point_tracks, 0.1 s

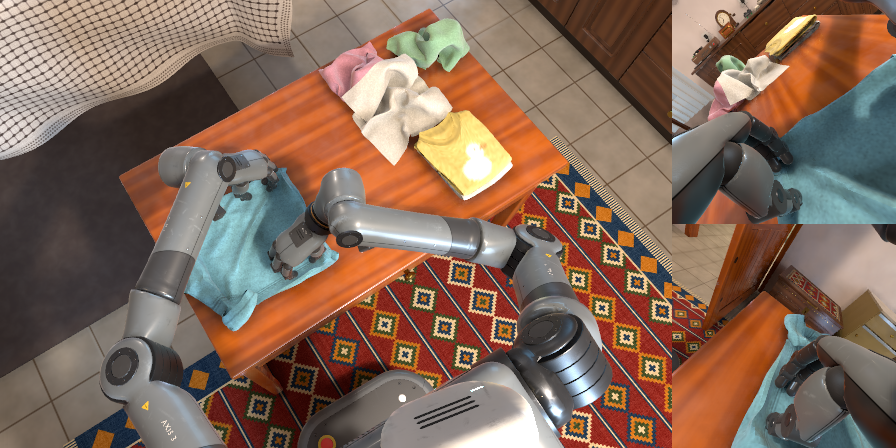R -68 80 1096, 2 35 94, -87 46 -16, 30, tips 17 24 123, 26 69 124, 6 70 124, -15 70 121. L -164 -72 1153, 1 35 94, -83 53 -19, 30, tips 16 -23 124, 26 -70 125, 6 -70 125, -15 -70 121. Base. Camera 1834, -1 -36 -93
0: (296.0, 243.8, 0.983)
1: (311.9, 257.1, 1.100)
2: (289.9, 269.0, 1.092)
3: (0.017, 0.024, 0.123)
4: (0.026, 0.069, 0.124)
5: (0.006, 0.070, 0.124)
6: (-0.015, 0.070, 0.121)
10: (247.4, 162.6, 1.041)
11: (246.4, 194.9, 1.148)
12: (266.8, 182.5, 1.158)
13: (0.016, -0.023, 0.124)
14: (0.026, -0.070, 0.125)
15: (0.006, -0.070, 0.125)
16: (-0.015, -0.070, 0.121)
base: (0.000, 0.000, 0.000)

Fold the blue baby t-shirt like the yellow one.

0: (296.2, 244.2, 0.986)
1: (311.9, 257.6, 1.102)
2: (290.1, 269.3, 1.095)
3: (0.016, 0.024, 0.124)
4: (0.025, 0.070, 0.125)
5: (0.006, 0.070, 0.125)
10: (247.8, 163.5, 1.045)
11: (246.6, 195.7, 1.152)
12: (267.1, 183.3, 1.162)
14: (0.025, -0.070, 0.125)
